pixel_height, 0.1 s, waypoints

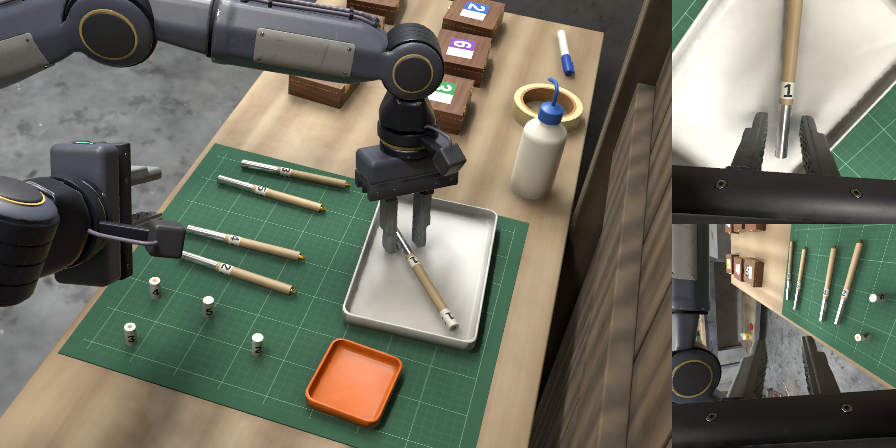R -140 513 600, 27 50 82, 3 85 -53, 30. L 128 695 760, 7 98 -19, -93 0 -36, 28. Camera 717, 4 66 75, 100 -6 0

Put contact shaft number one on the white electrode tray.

R146195204500500500500 L406221048500500500500
